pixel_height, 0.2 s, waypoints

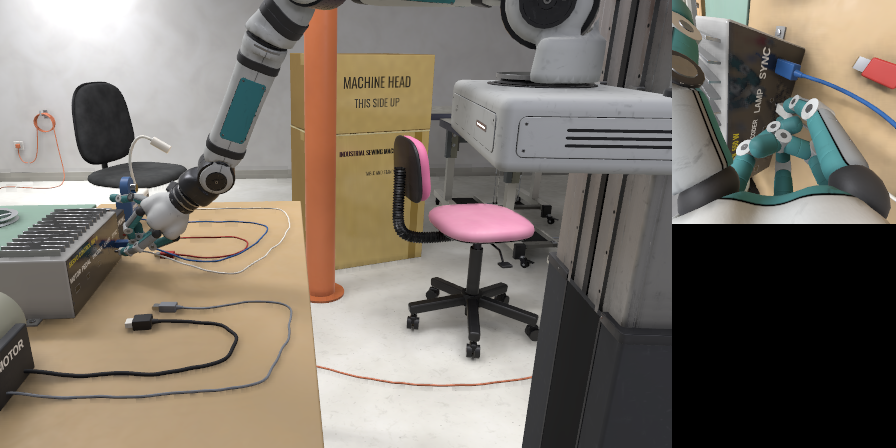R -423 394 1015, -77 64 5, 50 64 -58, 84, tips 0 -117 130, 13 -5 149, -13 -17 93, -9 9 149, 12 4 124. Camera 452, 0 32 95, 100 -1 0

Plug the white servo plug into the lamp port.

R128245058500500500488t500495496i491505495m500500500r507494496l501500499
